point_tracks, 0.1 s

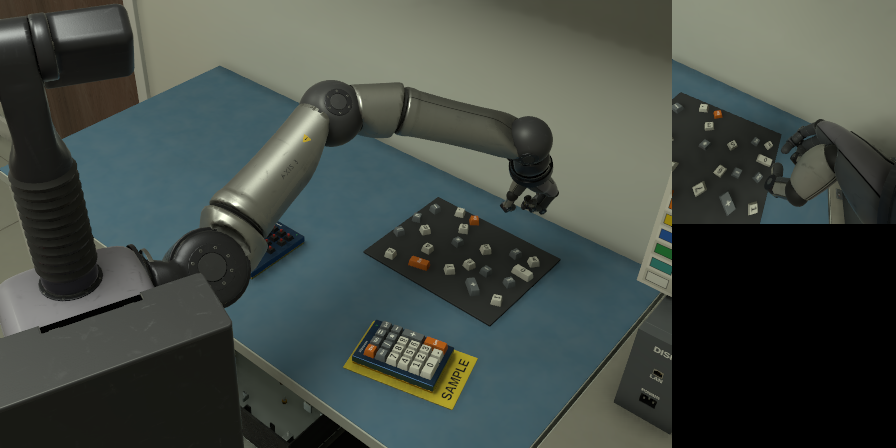R 300 -22 1364, -32 67 67, 85 -11 51, 8, tips 14 25 90, 15 54 92, 5 37 62, -9 34 55. Base. Camera 1787, 1 -78 -62
0: (551.1, 157.3, 1.284)
1: (509.1, 210.7, 1.357)
2: (521.7, 209.0, 1.371)
3: (0.014, 0.025, 0.090)
4: (0.015, 0.054, 0.092)
5: (0.005, 0.037, 0.062)
6: (-0.009, 0.034, 0.055)
base: (0.000, 0.000, 0.000)

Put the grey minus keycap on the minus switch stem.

0: (528.7, 175.1, 1.320)
1: (498.6, 232.5, 1.389)
2: (510.6, 228.5, 1.404)
3: (0.014, 0.024, 0.090)
